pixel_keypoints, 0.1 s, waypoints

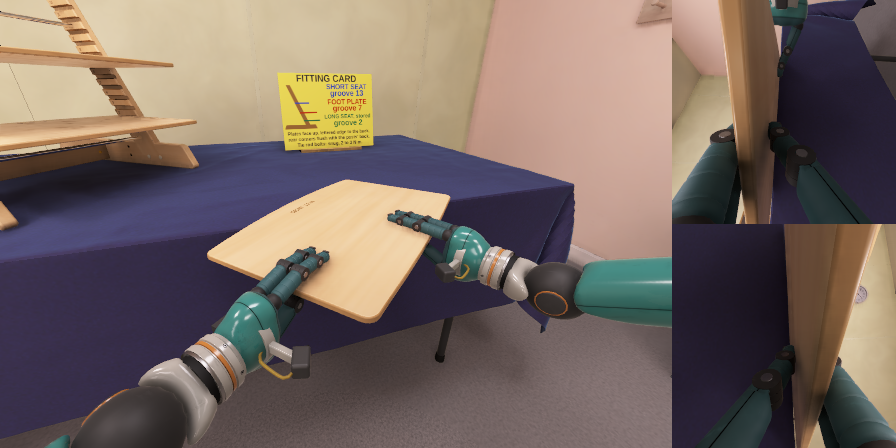R 123 15 511, -70 -30 65, -1 -90 -43, 3, tips 0 7 150, 12 27 158, -12 27 158. L -35 79 393, 51 -37 78, -1 90 43, 5, tips 0 -11 148, 12 -33 156, -12 -33 156. Base. Head -12 26. Camera 230, 0 -90 -44

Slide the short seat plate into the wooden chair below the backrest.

R630548498565515496566503500t500553451i500443478m500447481 L411667496475590494474572499t500469480i500524500m500523500 B500500500 E497499
